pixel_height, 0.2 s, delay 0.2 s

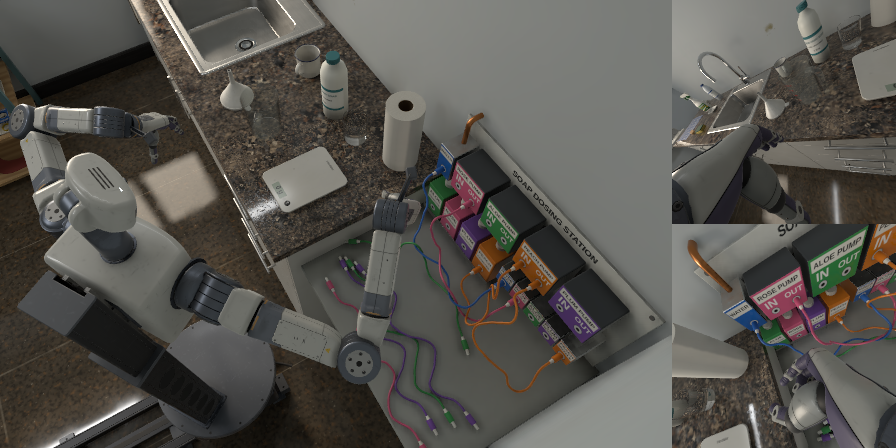R 103 1098 709, -37 56 74, 83 56 -1, 16, tips 15 25 124, 15 69 126, 6 43 74, -10 40 66, -21 39 59. L -527 1104 903, 0 100 0, -46 0 -89, 96, tips 15 12 123, 21 -106 124, 4 -106 125, -13 -107 122, -28 -104 102. Base. Camera 1375, -4 87 50, 100 4 0

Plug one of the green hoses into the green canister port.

R386211243501454470499t500500500i500500500m500500500l499500499 L166144272500500500500 B500500500
